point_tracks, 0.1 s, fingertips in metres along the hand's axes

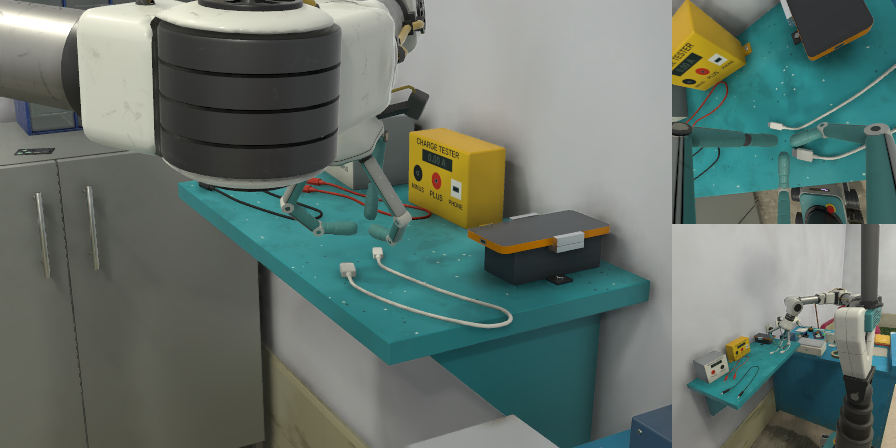R 38 19 1055, 20 71 67, -37 69 -62, 18, tips 0 -15 168, 13 7 167, -13 8 168. Camera 375, -1 -95 -31
0: (348.2, 159.8, 0.975)
1: (374.3, 228.4, 1.067)
2: (362.9, 251.7, 1.044)
3 thumb: (0.000, -0.015, 0.168)
4 index: (0.013, 0.007, 0.167)
5 middle: (-0.013, 0.008, 0.168)

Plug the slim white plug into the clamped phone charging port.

0: (354.2, 155.5, 0.988)
1: (372.9, 221.7, 1.084)
2: (364.6, 245.5, 1.059)
3 thumb: (0.000, -0.015, 0.167)
